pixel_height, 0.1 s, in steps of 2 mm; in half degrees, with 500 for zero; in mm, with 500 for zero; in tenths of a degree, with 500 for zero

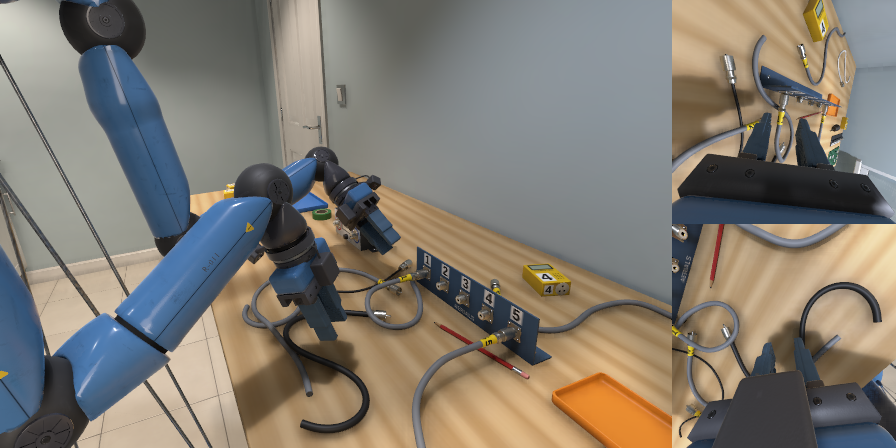R -26 343 515, 33 94 6, -38 19 -90, 29. L 88 318 754, 58 65 -48, 27 -72 -64, 36. Base. Camera 1262, -2 34 94, 100 5 0

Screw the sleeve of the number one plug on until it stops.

R323329459494508506500 L387242472500500500500 B500500500
